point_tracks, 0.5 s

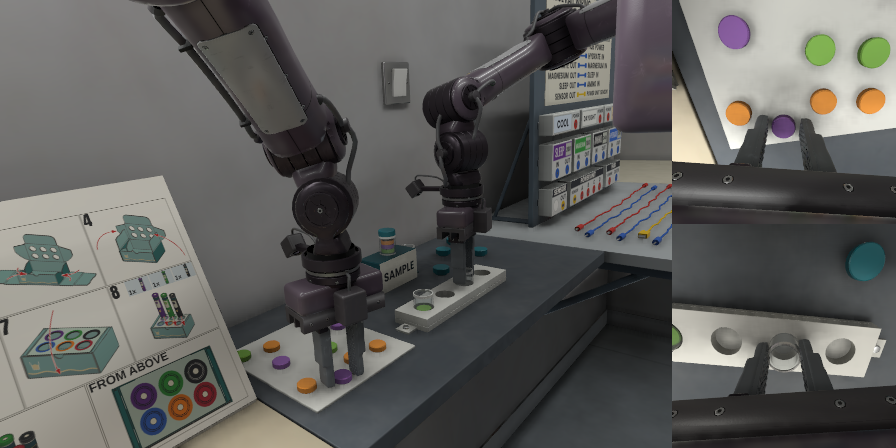R 219 84 800, 9 97 23, 56 -24 79, 29. L 7 178 573, 9 97 23, 85 -19 49, 31. Base. Camera 324, -9 -97 -23
0: (460.9, 203.2, 0.771)
1: (457.5, 276.6, 0.780)
2: (467.4, 267.2, 0.819)
10: (332.4, 276.1, 0.546)
11: (358.0, 361.2, 0.586)
12: (322.9, 375.4, 0.561)
base: (0.000, 0.000, 0.000)

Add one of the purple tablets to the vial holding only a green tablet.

0: (460.9, 203.2, 0.771)
1: (456.4, 277.6, 0.775)
2: (468.5, 266.2, 0.823)
10: (332.4, 275.2, 0.545)
11: (354.4, 361.9, 0.583)
12: (326.8, 373.0, 0.563)
